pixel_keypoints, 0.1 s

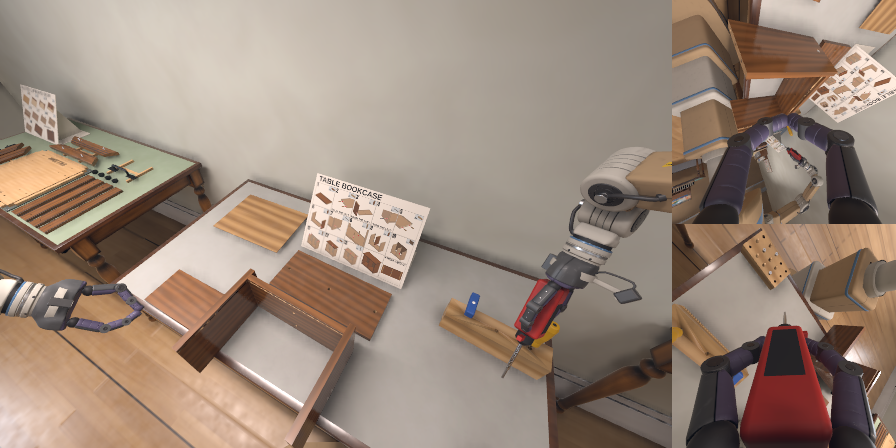R 381 192 507, -33 90 29, -85 -14 -51, 35, tips 0 -24 145, 0 27 146. L -434 191 569, 72 34 60, 7 -90 43, 0, tips 0 11 144, 0 -2 144. Base. Head 0 44. Camera 815, 0 -72 -70

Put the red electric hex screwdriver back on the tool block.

R735564517703636531695642544t500540477i500445464 Lt500501501i500499501 B500500500
